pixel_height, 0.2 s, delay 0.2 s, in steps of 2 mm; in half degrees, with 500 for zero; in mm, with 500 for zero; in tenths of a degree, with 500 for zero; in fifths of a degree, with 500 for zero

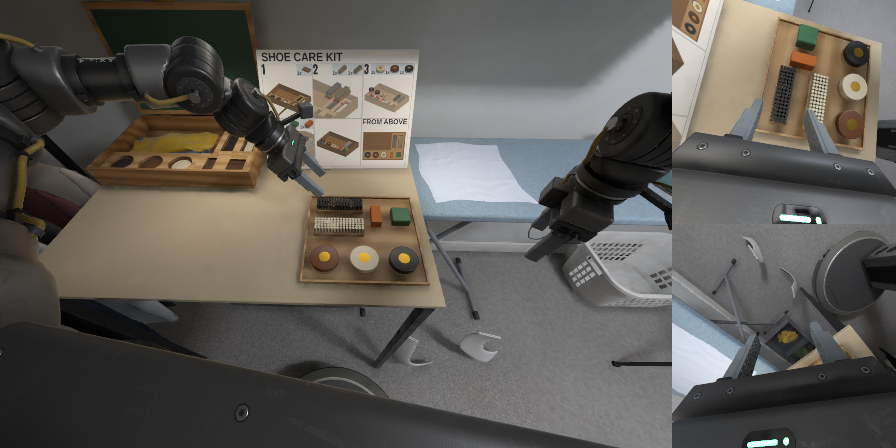R 361 357 247, 0 100 0, -56 0 -83, 70. L -39 376 419, 61 79 -2, -2 0 -100, 58. Base. Head 10 52. Camera 1379, 0 79 62, 100 0 0

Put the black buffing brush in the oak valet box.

R537237511 L325186493500500500500 B500500500
